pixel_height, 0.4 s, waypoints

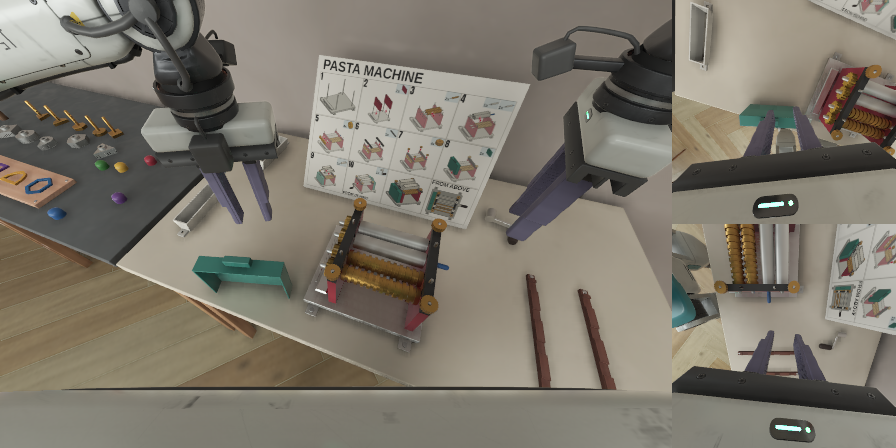R 270 276 215, 0 100 0, 47 0 88, 37. L -135 300 248, 0 100 1, 99 0 13, 35. Base. Head 0 53. Camera 493, 0 80 60, 100 0 0

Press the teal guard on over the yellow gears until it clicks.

R520218218 L239223190499444500500 B500500500 E500500
